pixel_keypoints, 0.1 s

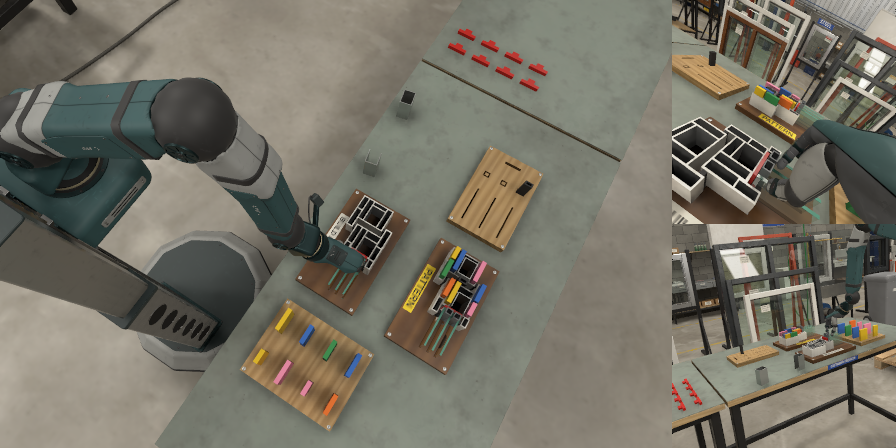R 32 80 1046, 12 13 98, 85 50 -17, 9, tips 15 30 124, 15 62 125, 7 45 63. Base. Camera 1960, 2 -33 -94

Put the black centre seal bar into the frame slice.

R507545500506544501519555499t500499500i500503500m500499503 B500500500
